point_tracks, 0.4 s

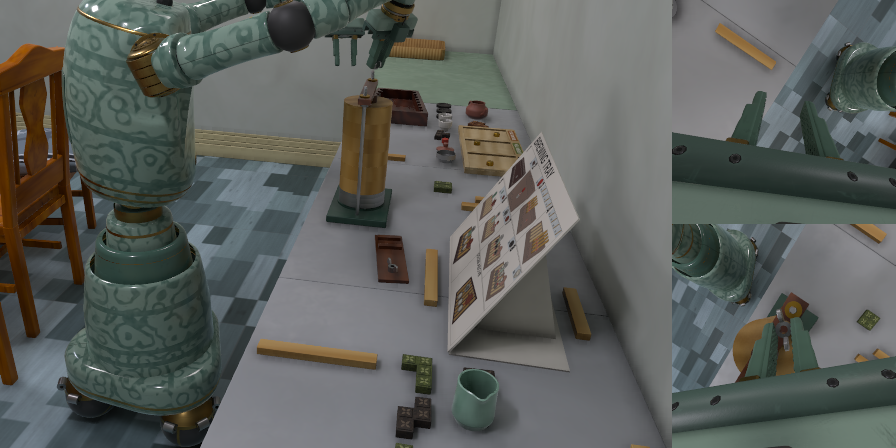R 91 -371 1387, -29 68 67, 80 -22 56, 16. L 28 -475 1775, 3 100 7, -98 5 -21, 38. Base. Camera 618, 4 -90 -44
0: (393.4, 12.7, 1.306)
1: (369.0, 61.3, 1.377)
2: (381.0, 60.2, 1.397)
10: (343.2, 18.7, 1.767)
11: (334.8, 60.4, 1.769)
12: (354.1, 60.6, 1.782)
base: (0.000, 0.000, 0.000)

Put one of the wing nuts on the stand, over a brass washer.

0: (393.0, 13.2, 1.315)
1: (371.4, 61.2, 1.390)
2: (378.0, 60.6, 1.402)
10: (343.1, 18.6, 1.767)
11: (334.7, 60.4, 1.769)
12: (354.1, 60.6, 1.782)
